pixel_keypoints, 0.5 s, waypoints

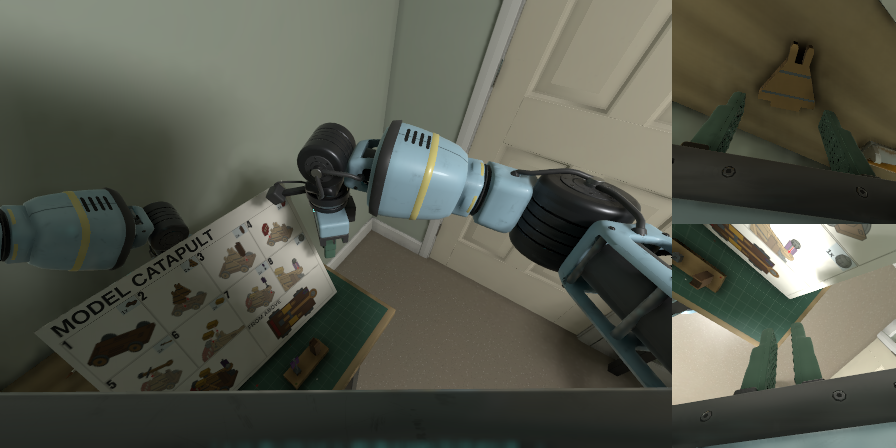R -14 45 577, -1 69 73, -20 -71 67, 15. L -373 131 717, -24 61 76, -29 70 -65, 72. Base. Camera 643, 0 -68 -73

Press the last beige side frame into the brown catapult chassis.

R491463500 L338545514335609513358562512 B500500500
